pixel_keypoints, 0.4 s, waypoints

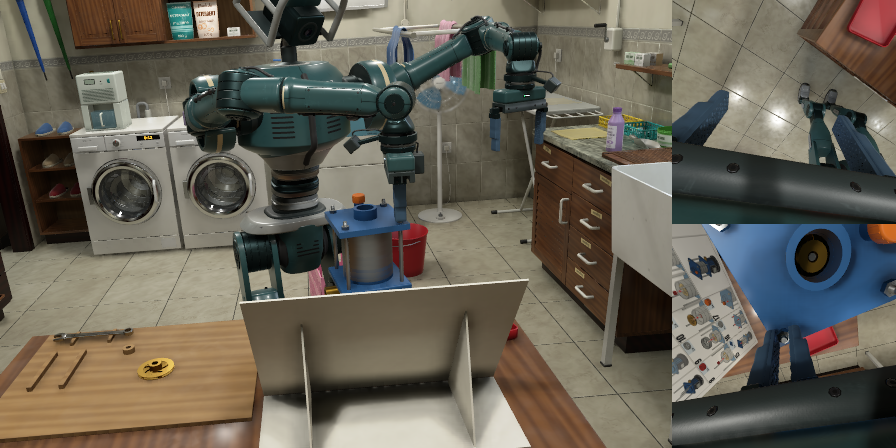R 120 -20 1123, 6 94 34, 0 -34 94, 12. L 413 -187 1367, 6 94 33, -92 18 -35, 110. Base. Camera 1463, -6 -94 -33

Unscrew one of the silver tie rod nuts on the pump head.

R561388498566483506558480491 L681297500 B500500500
